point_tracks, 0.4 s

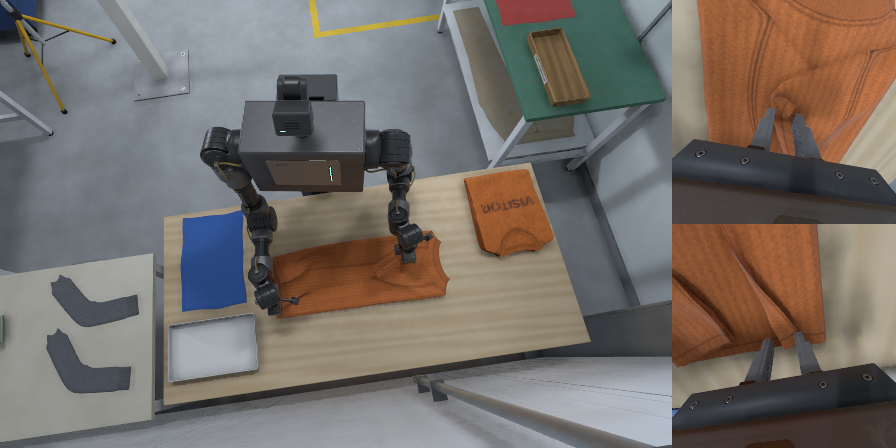R -224 307 1551, 4 29 96, 13 95 -29, 30. L 270 133 1567, 6 43 90, 12 89 -44, 26. Base. Camera 1590, -5 -32 -95
0: (271.9, 298.1, 1.437)
1: (277.3, 295.1, 1.559)
2: (278.4, 308.0, 1.544)
10: (406.4, 245.0, 1.459)
11: (404.6, 262.0, 1.557)
12: (402.2, 251.2, 1.577)
base: (0.000, 0.000, 0.000)

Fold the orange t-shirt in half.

0: (272.2, 299.5, 1.423)
1: (277.7, 297.5, 1.545)
2: (278.7, 309.8, 1.530)
10: (405.5, 251.6, 1.449)
11: (403.3, 266.5, 1.550)
12: (401.5, 257.7, 1.565)
base: (0.000, 0.000, -0.001)
